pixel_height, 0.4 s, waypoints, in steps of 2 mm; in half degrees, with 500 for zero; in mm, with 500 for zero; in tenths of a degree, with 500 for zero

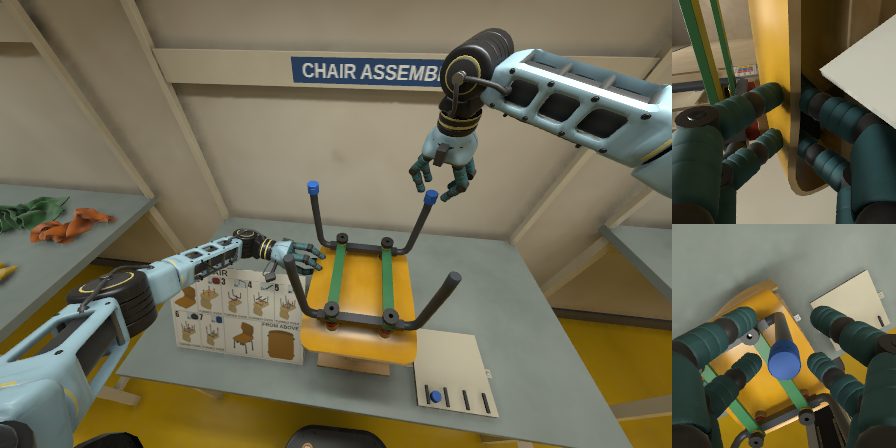R 214 273 397, 13 98 17, 79 0 -61, 33, tips 18 -25 131, 19 25 131, -19 25 131, -19 -24 131. L -48 524 380, 97 17 -19, -15 98 12, 1, tips 18 10 130, 19 -7 130, -19 -7 131, -19 11 130. Base. Camera 1503, 0 70 72, 100 0 0

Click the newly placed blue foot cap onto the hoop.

R435187613499500500489t500505500i500493500m500495500r500505500 L318262489500500501499t500474483i499531480m500535475r500460464 B500500500
